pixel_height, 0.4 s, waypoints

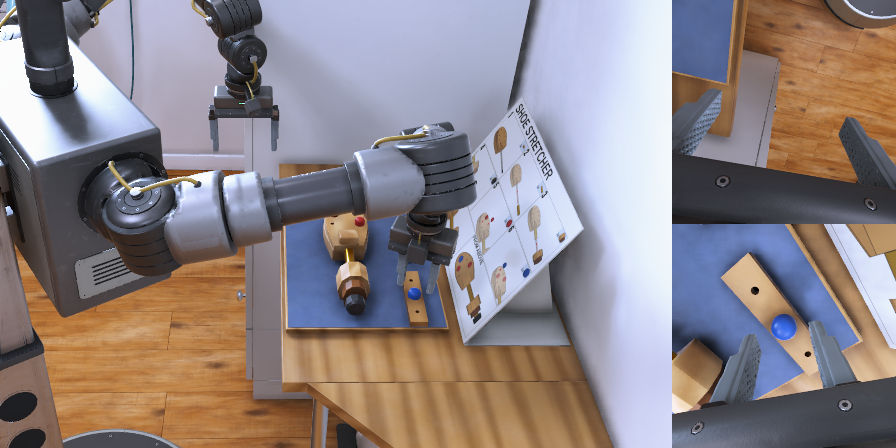R 206 998 1137, 0 100 0, 94 0 -35, 44. L -127 913 1434, 2 100 1, -100 2 -7, 104. Base. Camera 1057, 4 61 79, 100 -6 0

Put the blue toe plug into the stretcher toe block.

R414289039500500500500 L244143143 B500500500
